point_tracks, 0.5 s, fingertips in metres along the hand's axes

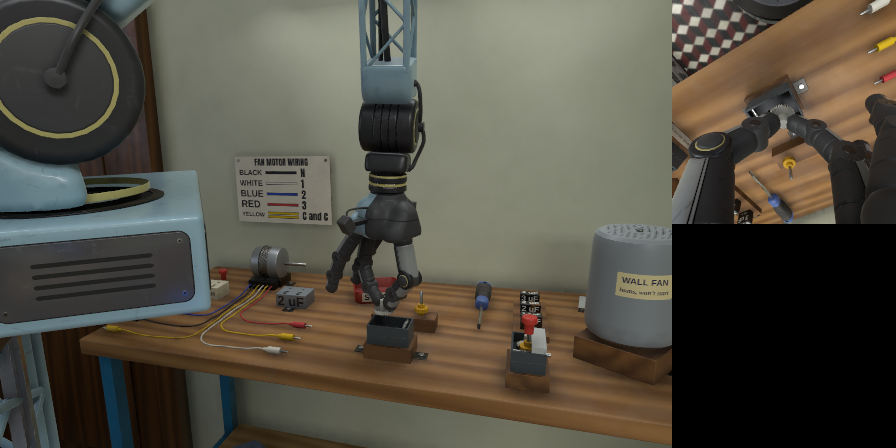R 79 118 846, -1 97 26, -65 -20 73, 5, tips 0 -16 175, 30 97 175, 0 12 177, -30 98 176. Base. Camera 403, -3 -98 -21
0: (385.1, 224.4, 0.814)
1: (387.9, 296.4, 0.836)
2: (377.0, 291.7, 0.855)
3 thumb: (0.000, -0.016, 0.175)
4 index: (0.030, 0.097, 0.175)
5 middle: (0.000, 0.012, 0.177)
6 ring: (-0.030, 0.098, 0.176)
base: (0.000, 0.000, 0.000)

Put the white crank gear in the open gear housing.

0: (385.9, 230.2, 0.816)
1: (386.5, 301.2, 0.841)
2: (377.9, 297.2, 0.856)
3 thumb: (0.000, 0.006, 0.164)
4 index: (0.030, 0.095, 0.176)
5 middle: (0.000, -0.024, 0.155)
6 ring: (-0.030, 0.098, 0.175)
